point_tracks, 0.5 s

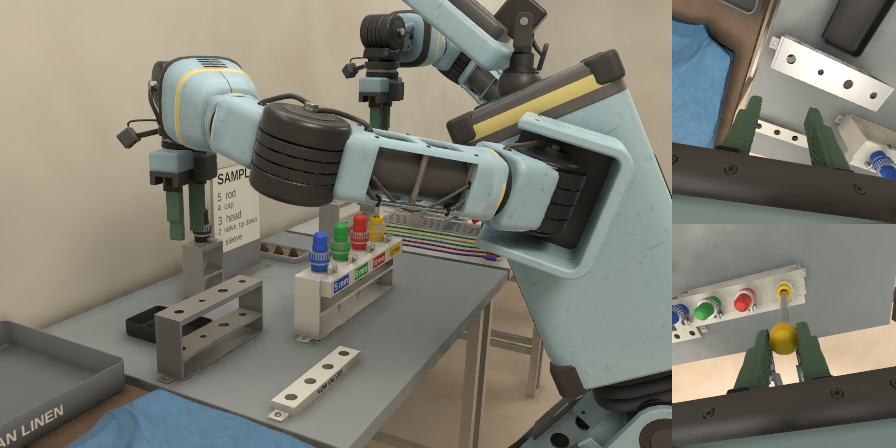R 90 -179 1317, -2 97 25, 48 -21 85, 26. L -223 5 959, -2 97 25, 32 -23 92, 44. Base. Camera 501, 2 -97 -26
0: (380.4, 76.7, 1.287)
1: (373.7, 137.4, 1.298)
2: (382.9, 135.2, 1.337)
10: (183.2, 146.8, 0.928)
11: (197.5, 221.5, 0.988)
12: (174.5, 231.7, 0.929)
base: (0.000, 0.000, 0.000)

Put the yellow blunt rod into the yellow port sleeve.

0: (379.0, 121.7, 1.310)
1: (373.1, 180.7, 1.323)
2: (380.9, 177.8, 1.357)
10: (183.2, 146.8, 0.928)
11: (197.5, 221.5, 0.988)
12: (174.5, 231.6, 0.929)
